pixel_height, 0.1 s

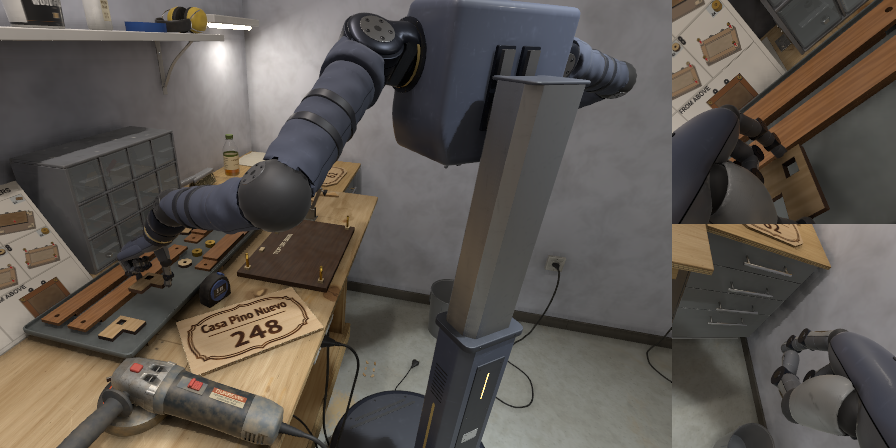R 485 422 1333, 0 100 0, -59 0 81, 0, tips 33 78 94, 29 109 122, 5 40 64, -10 38 59, -22 37 54. L -389 493 689, 0 100 1, 96 0 -26, 40, tips 16 -9 124, 15 -82 125, 6 -45 63, -10 -42 56, -22 -42 51. Base. Camera 586, 2 45 90, 100 -4 0

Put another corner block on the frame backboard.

R461169164t500500501i500500500r500500500l500500500 L169265106499513500485t501488499i501511499m500501500r500500501l500500500 B500500500
